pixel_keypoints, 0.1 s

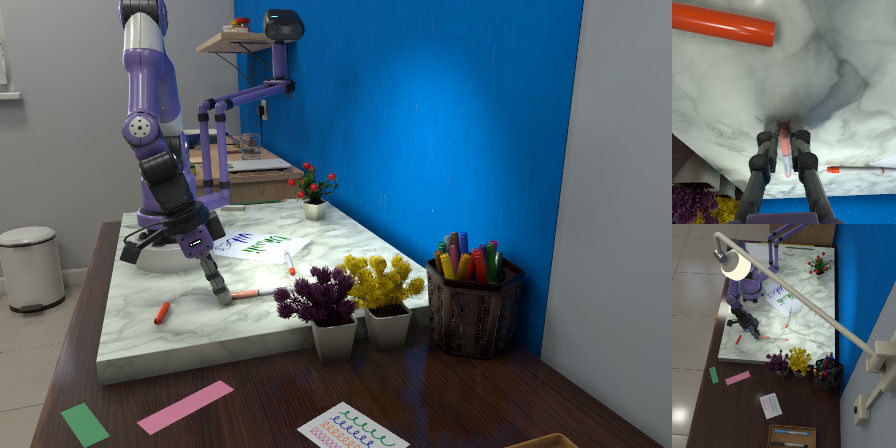R -175 104 775, 33 87 36, -31 -26 91, 10. Camera 330, 0 -96 -28

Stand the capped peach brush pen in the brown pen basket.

R358477498391585498388580486
